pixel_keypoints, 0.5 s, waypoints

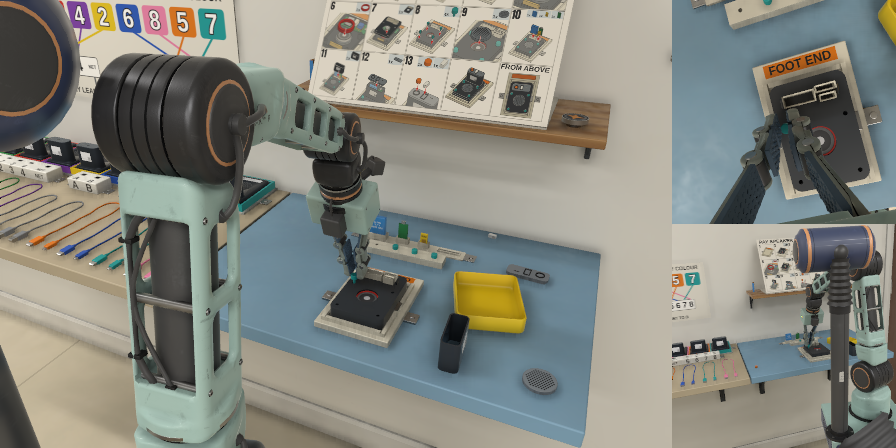R 33 71 938, 14 68 72, 90 21 -37, 10. Base. Camera 578, -1 -88 -48

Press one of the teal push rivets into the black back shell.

R509499507512567504523571508 B500500500
